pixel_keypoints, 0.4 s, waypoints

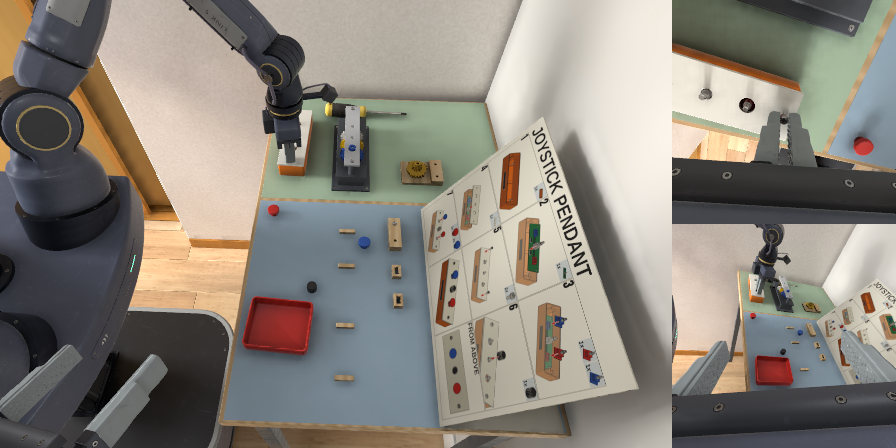R -214 132 395, 35 -54 77, 90 -5 -44, 110. L -99 -149 913, -2 57 82, 15 81 -56, 7. Base. Camera 1524, 1 -57 -82

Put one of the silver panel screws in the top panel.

R145886500227701500319721500 L449332505454402507453392502 B500500500
